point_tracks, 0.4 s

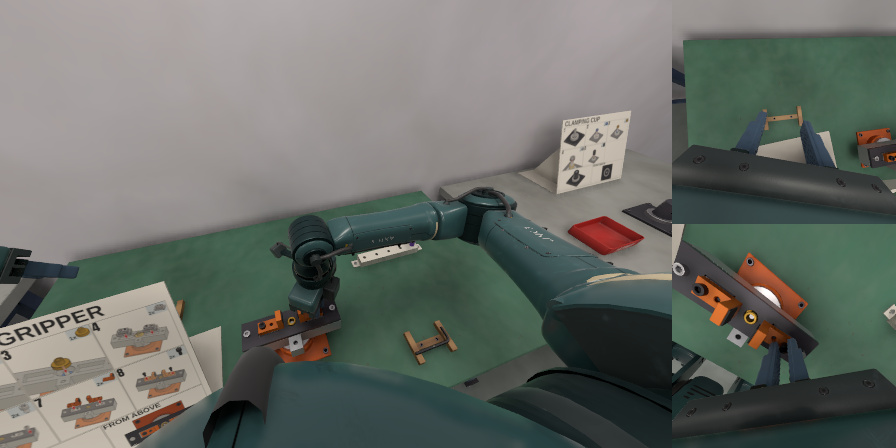R -41 178 480, -1 73 68, 36 -63 69, 12. L -488 82 383, 1 30 95, 100 0 -1, 48. Base. Head -17 43. Camera 1425, 0 -73 -68
0: (312.7, 273.6, 0.399)
1: (312.7, 312.8, 0.469)
2: (318.9, 299.4, 0.491)
10: (-72.2, 261.3, 0.269)
11: (69.5, 271.0, 0.383)
12: (30.4, 271.1, 0.384)
base: (0.000, 0.000, 0.000)
head: (-0.299, 0.749)

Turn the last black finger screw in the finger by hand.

0: (312.7, 273.4, 0.398)
1: (311.3, 307.0, 0.478)
2: (320.4, 304.4, 0.482)
10: (-72.3, 261.5, 0.269)
11: (69.4, 271.1, 0.383)
12: (30.3, 271.2, 0.384)
